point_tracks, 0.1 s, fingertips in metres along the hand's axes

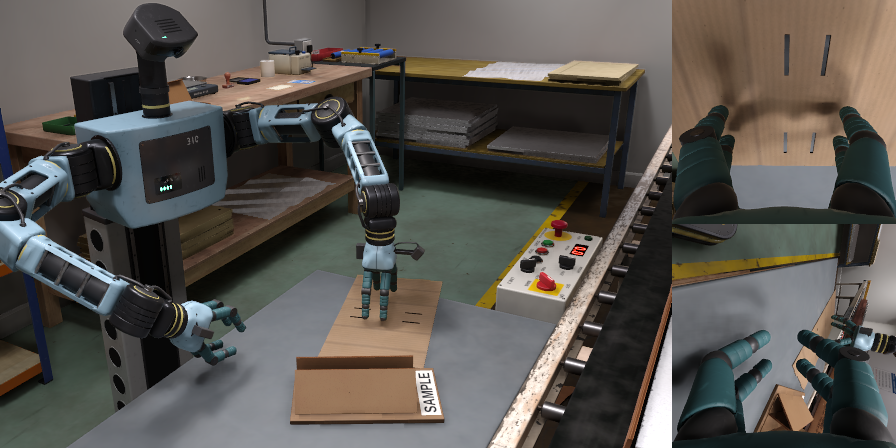R -200 207 1286, 54 30 78, 36 -93 11, 27, tips 19 -22 131, 19 22 131, -19 22 131, -19 -22 131. L 93 159 1474, 2 93 36, -23 35 -91, 112, tips 19 66 131, 19 -66 131, -19 -66 131, -19 66 131. Base. Camera 708, -2 -93 -36
0: (180.7, 322.1, 1.192)
1: (222.3, 346.8, 1.284)
2: (231.9, 322.6, 1.289)
3 thumb: (0.019, -0.022, 0.131)
4 index: (0.019, 0.022, 0.131)
5 middle: (-0.019, 0.022, 0.131)
6 ring: (-0.019, -0.022, 0.131)
10: (379.0, 245.8, 1.431)
11: (373.3, 312.6, 1.414)
12: (384.3, 284.5, 1.533)
13 thumb: (0.019, 0.066, 0.131)
14 index: (0.019, -0.066, 0.131)
15 middle: (-0.019, -0.066, 0.131)
16 ring: (-0.019, 0.066, 0.131)
base: (0.000, 0.000, 0.000)

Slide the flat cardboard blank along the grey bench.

0: (180.7, 322.2, 1.192)
1: (222.3, 346.9, 1.284)
2: (231.9, 322.5, 1.289)
3 thumb: (0.019, -0.022, 0.130)
4 index: (0.019, 0.022, 0.130)
5 middle: (-0.019, 0.022, 0.130)
6 ring: (-0.019, -0.022, 0.130)
10: (379.1, 251.5, 1.436)
11: (373.5, 318.1, 1.419)
12: (384.4, 289.7, 1.539)
